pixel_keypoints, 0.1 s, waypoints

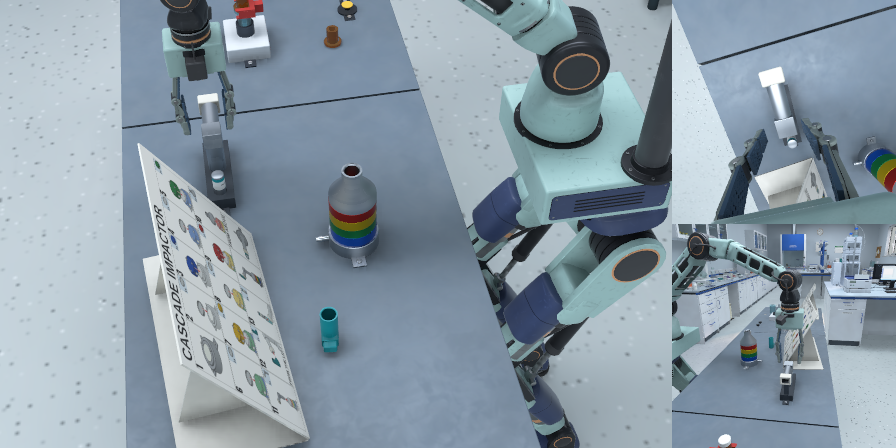R -226 -184 1686, 4 66 75, 99 -14 8, 62. Base. Camera 2068, -3 -67 -74

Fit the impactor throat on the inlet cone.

R362265502353349502392340502 B500500500
